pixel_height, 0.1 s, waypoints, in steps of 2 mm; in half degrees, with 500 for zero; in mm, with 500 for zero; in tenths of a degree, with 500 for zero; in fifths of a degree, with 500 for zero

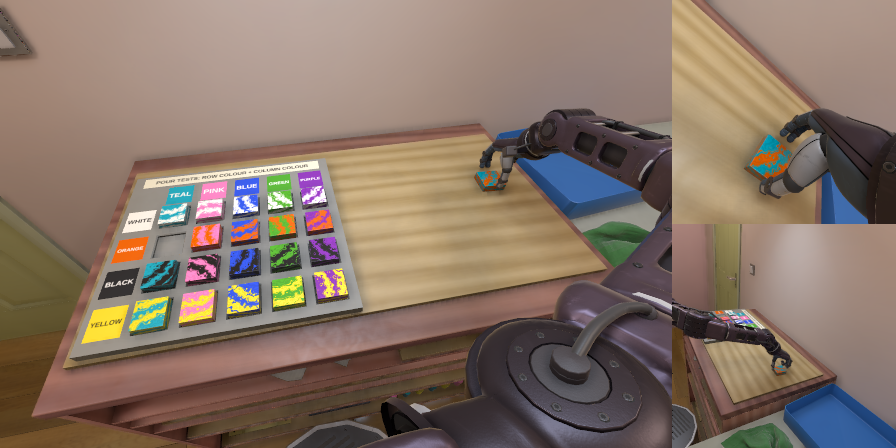R 368 455 543, 0 100 0, -10 0 99, 61, tips 13 2 105, 20 76 105, 5 76 105, -8 34 55, -18 33 50. Base. Head -31 50. Camera 1377, 0 76 65, 100 0 0

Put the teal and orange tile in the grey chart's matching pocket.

R490176455500498500500t500500500i500500500m500501500r500500500l500500499 B500500500 E505499
